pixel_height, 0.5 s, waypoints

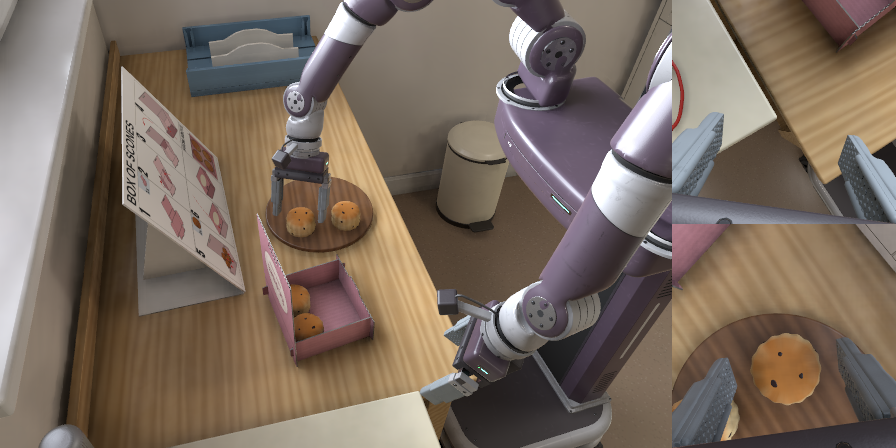R -68 742 785, -7 93 -35, -97 1 22, 82. L 159 684 408, -41 89 20, 44 0 90, 94. Base. Camera 803, 0 70 71, 100 -1 0

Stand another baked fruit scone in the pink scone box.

R299215050500500501500 L445363119 B500500500
